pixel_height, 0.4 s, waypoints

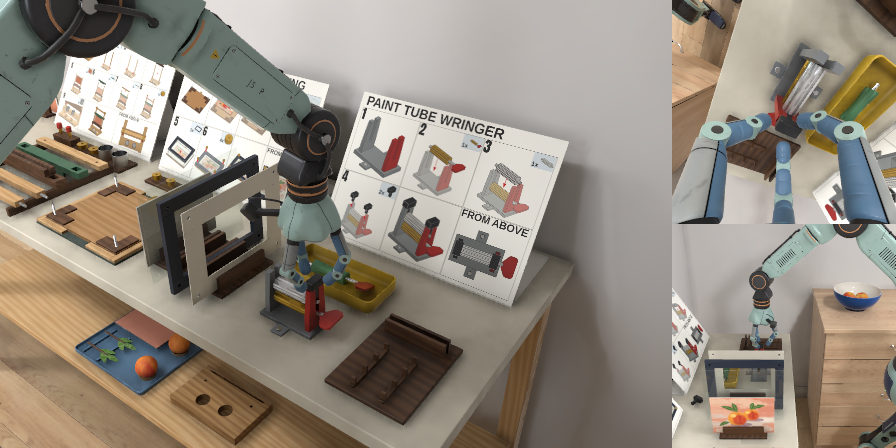R -35 584 800, 2 100 2, 60 -3 80, 35, tips 0 -25 146, 22 12 146, -22 12 146. Base. Camera 697, 0 52 85, 100 0 0

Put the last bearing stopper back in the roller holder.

R312255138500516501519t500490501i508504501m492506501 B500500500
